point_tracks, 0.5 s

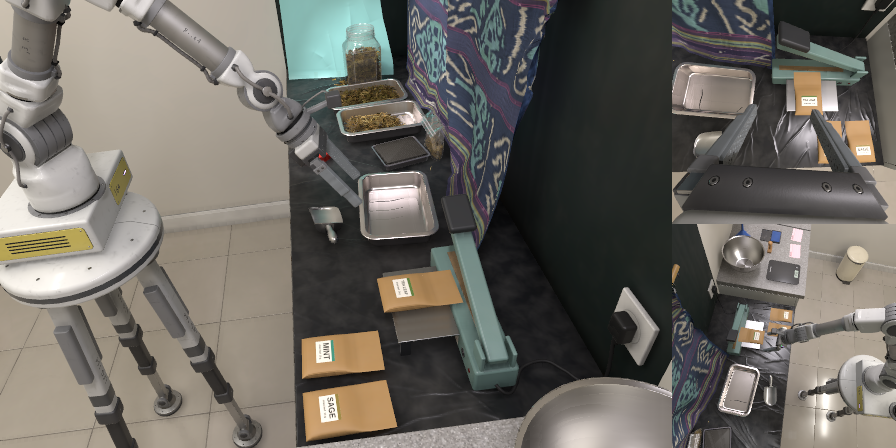R 33 -71 935, 65 60 47, 0 62 -79, 80. Camera 798, -10 -77 -63
0: (309.4, 140.9, 0.879)
1: (352.1, 170.2, 0.975)
2: (353.7, 200.3, 0.896)

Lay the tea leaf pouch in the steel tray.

0: (347.6, 200.7, 0.876)
1: (378.9, 226.0, 0.981)
2: (386.2, 260.9, 0.903)
